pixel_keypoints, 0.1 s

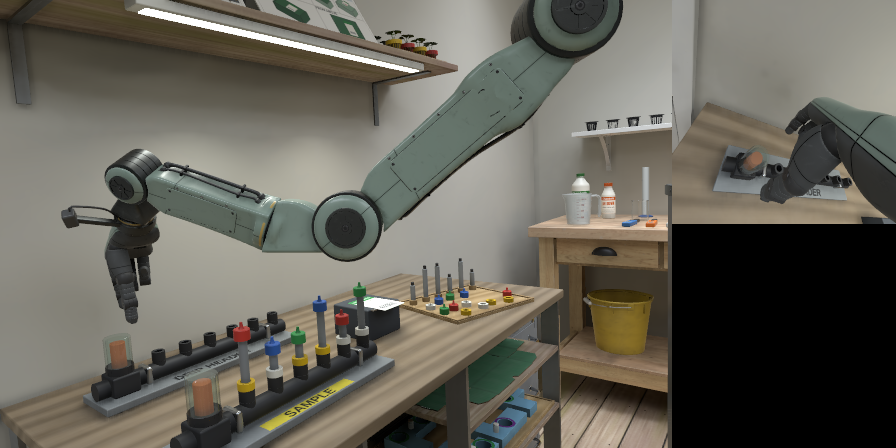R -378 149 879, 6 99 10, -50 -5 86, 66, tips 20 -3 149, 19 113 150, 8 53 90, -13 48 80. Base. Camera 378, -6 -99 -10

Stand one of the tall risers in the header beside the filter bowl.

R314519536324618543317608528t500510500i500490500m500500500r500500499 B500500500
